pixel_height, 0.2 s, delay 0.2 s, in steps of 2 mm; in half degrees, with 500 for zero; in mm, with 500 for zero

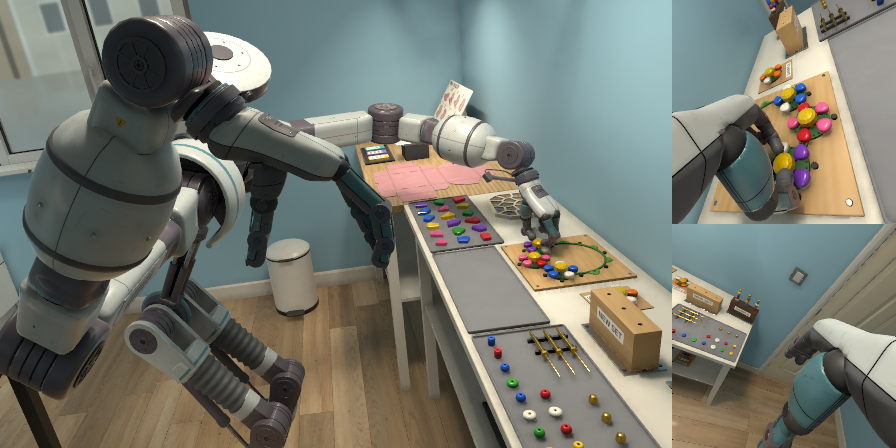R -56 246 544, 0 100 0, 99 0 -15, 119, tips 21 -14 152, 30 130 154, 6 130 155. L 470 669 1337, 1 100 1, -40 -1 92, 13, tips 25 -34 133, 26 -80 135, 9 -54 85. Camera 1546, -5 37 93, 99 13 0

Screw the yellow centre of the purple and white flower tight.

R316249650500500500500t500500500i500500500m500500500 L540244437500577502487t499494498i500503499m500499497
